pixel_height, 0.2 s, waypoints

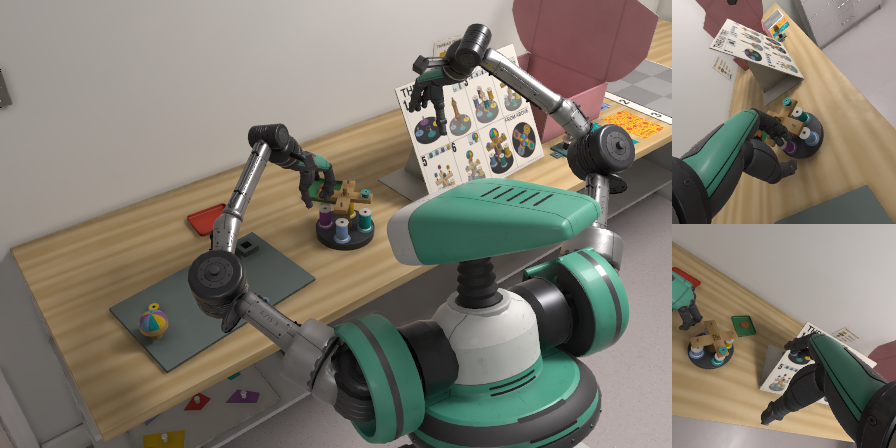R 193 638 1211, 0 100 0, -42 0 91, 96, tips 15 -12 123, 21 106 124, 4 106 125, -13 107 122, -28 104 102. L -48 807 1153, 2 100 0, -72 2 -70, 29, tips 14 -24 125, 24 -69 125, 6 -69 126, -10 -40 66, -21 -40 59. Base. Camera 960, 0 61 80, 100 1 0

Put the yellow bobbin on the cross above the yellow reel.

R427117323500500500500 L294207149499501501501t500500500i500500500m500500500r500500499l500500500 B500500500
